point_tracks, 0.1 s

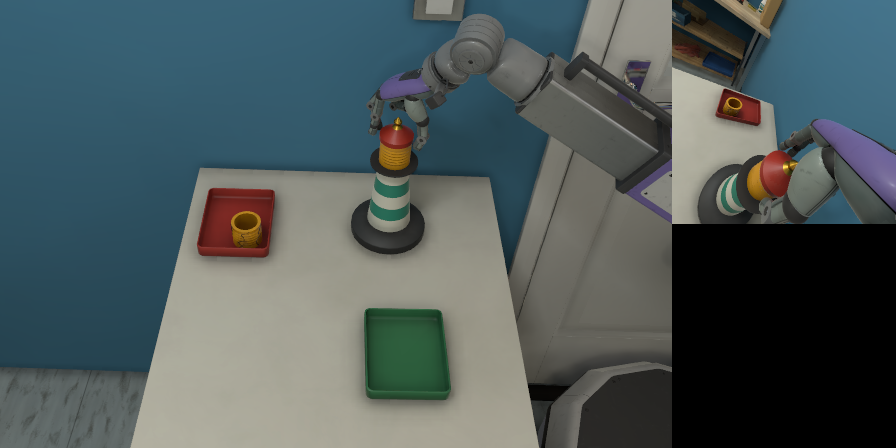R 101 -152 1192, 0 70 71, -83 -40 39, 67, tips 15 6 123, 24 88 123, 6 88 123, -8 30 74, -17 31 64. Camera 970, 2 -70 -71
0: (400.0, 72.0, 1.107)
1: (417.9, 142.0, 1.175)
2: (373.3, 124.1, 1.209)
3: (0.015, 0.006, 0.123)
4: (0.024, 0.088, 0.123)
5: (0.006, 0.088, 0.123)
6: (-0.008, 0.030, 0.074)
7: (-0.017, 0.031, 0.064)

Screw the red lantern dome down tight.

0: (401.0, 71.2, 1.106)
1: (420.5, 132.9, 1.191)
2: (370.2, 131.7, 1.192)
3: (0.015, 0.009, 0.123)
5: (0.006, 0.087, 0.123)
6: (-0.009, 0.031, 0.077)
7: (-0.018, 0.032, 0.070)
